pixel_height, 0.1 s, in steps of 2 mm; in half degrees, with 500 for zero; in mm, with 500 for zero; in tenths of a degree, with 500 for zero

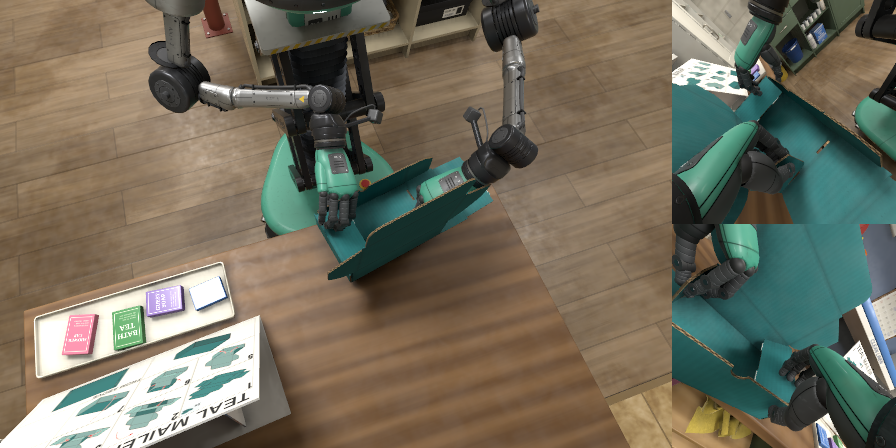R 4 727 310, -18 90 -39, 37 -30 -88, 45, tips 14 16 125, 21 76 126, 4 75 124, -13 71 121, -28 72 109. L 201 753 335, 1 100 -6, 95 1 30, 0, tips 18 -40 123, 20 -54 127, 4 -50 124, -12 -45 121, -26 -48 109. Base. Camera 1598, 1 93 37, 100 -1 0

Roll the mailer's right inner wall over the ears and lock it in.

R334215430503500500498t501502500i500500500m500500501r501498500l500500500 L427208421501500500501t500500500i500498500m499498500r500498500l500497500 B500500500
